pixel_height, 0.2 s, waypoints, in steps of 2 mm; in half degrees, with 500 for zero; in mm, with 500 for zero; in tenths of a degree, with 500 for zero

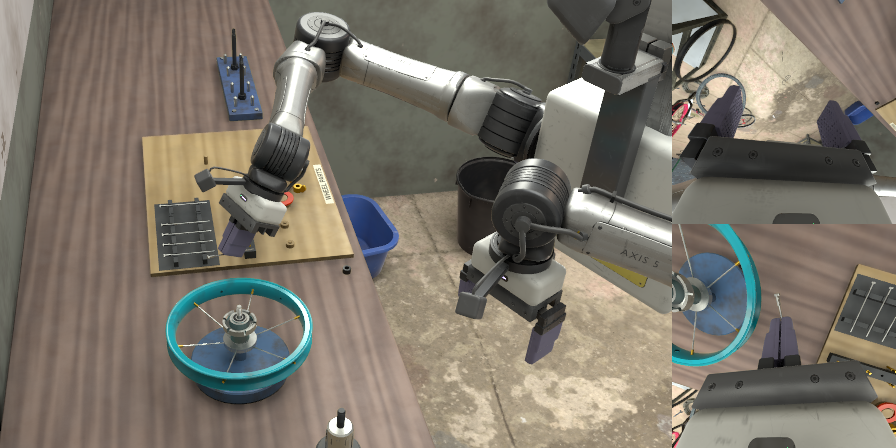R -126 863 1093, -42 85 -31, -61 -1 79, 0. L 230 690 748, 0 100 0, -64 0 77, 94. Base. Camera 1830, 3 60 80, 100 -5 0

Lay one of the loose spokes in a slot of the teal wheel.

R246261489494486506499 L504322570 B500500500
